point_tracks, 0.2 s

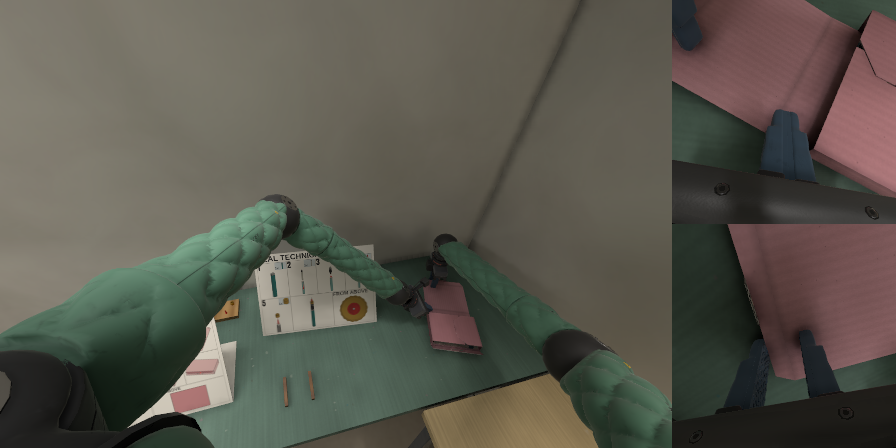R 410 244 1093, 0 79 61, -14 60 -78, 28. L 360 328 1003, 73 44 53, 16 64 -75, 0. Base. Camera 910, 0 -77 -64
0: (438.8, 260.7, 1.020)
1: (430.9, 276.2, 1.112)
2: (432.7, 285.1, 1.074)
10: (410.0, 298.5, 0.939)
11: (428.8, 309.6, 0.995)
12: (426.6, 305.0, 1.010)
base: (0.000, 0.000, 0.000)

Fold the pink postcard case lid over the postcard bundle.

0: (439.6, 263.3, 1.008)
1: (431.3, 276.8, 1.106)
2: (432.7, 285.5, 1.074)
10: (409.7, 300.5, 0.945)
11: (427.9, 311.9, 1.001)
12: (425.7, 307.3, 1.016)
